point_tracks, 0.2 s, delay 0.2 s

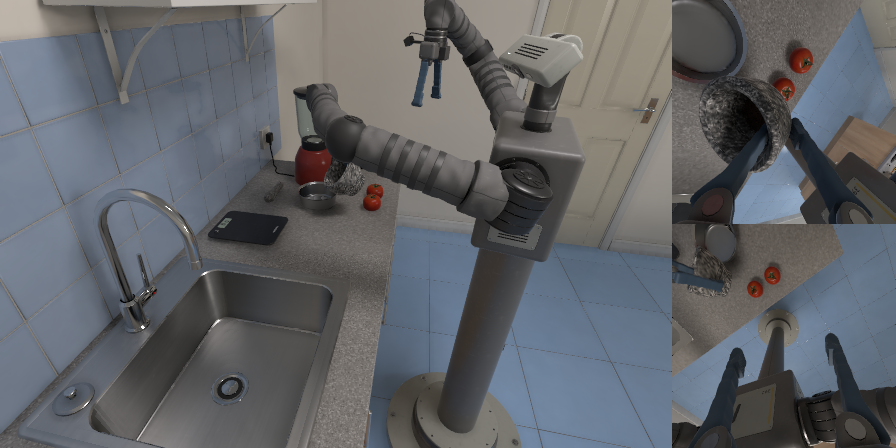R 286 -394 1158, -1 85 52, 60 -41 69, 124. L 67 -189 1214, 43 71 56, 87 -49 -5, 14. Camera 1563, 1 -85 -52
0: (431.6, 55.9, 1.095)
1: (415.7, 101.8, 1.108)
2: (435.4, 93.7, 1.207)
10: (339.7, 135.0, 1.147)
11: (359.7, 163.1, 1.213)
12: (350.8, 168.2, 1.215)

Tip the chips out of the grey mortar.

0: (431.8, 55.9, 1.095)
1: (415.9, 101.8, 1.108)
2: (435.6, 93.7, 1.207)
10: (321.5, 134.6, 1.168)
11: (344.4, 156.0, 1.246)
12: (340.2, 160.5, 1.247)
